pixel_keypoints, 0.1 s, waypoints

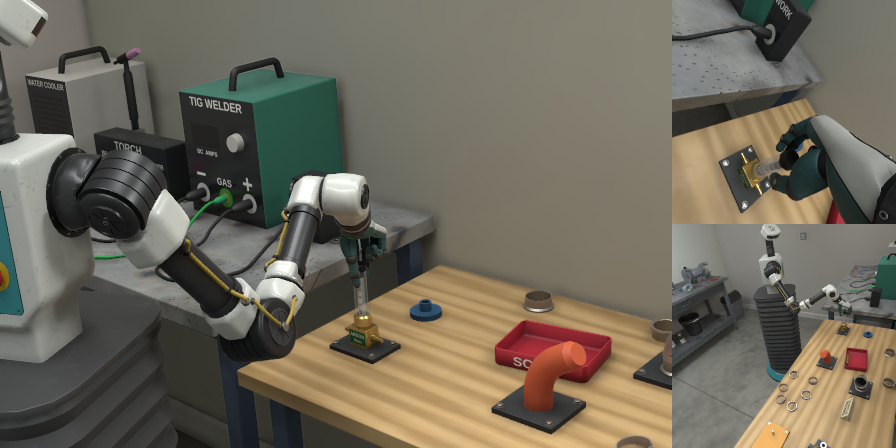R 43 97 1962, 9 94 33, 21 -35 91, 30, tips 14 24 125, 24 69 125, 7 69 125, -10 40 66, -21 39 59. Base. Camera 916, -8 -94 -34

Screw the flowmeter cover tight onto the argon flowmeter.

R517486499526583498517567501t500500500i500501500r500499500l500500500 B500500500
